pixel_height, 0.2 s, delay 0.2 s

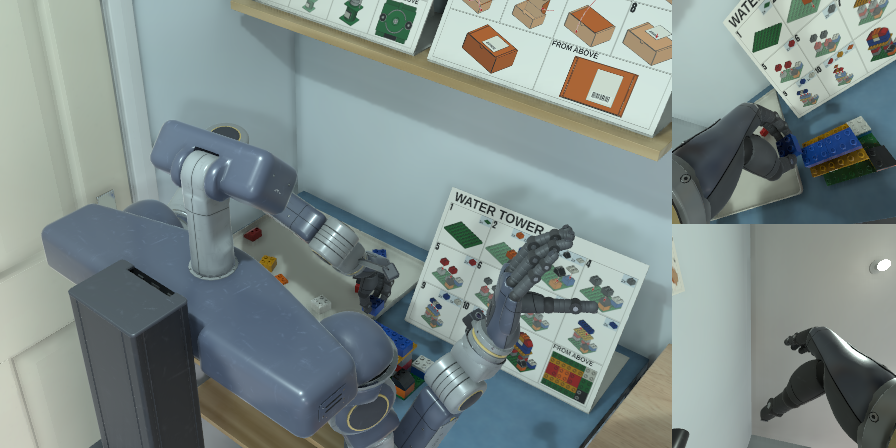R 317 700 882, 91 -41 -8, -40 -90 16, 96, tips 15 -12 123, 21 106 124, 4 106 125, -13 107 122, -28 104 102. L 78 1091 1277, 0 100 0, -57 0 -82, 25, tips 15 -28 124, 24 -68 125, 6 -68 125, -10 -42 56, -22 -42 51. Base. Camera 1229, 0 58 82, 100 -1 0

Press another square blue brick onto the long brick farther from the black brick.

R575270530500500500500t500500500i500500500r500500500 L376314122499510500485t504466485i498518494m499517493r500500500l501501501 B500500500
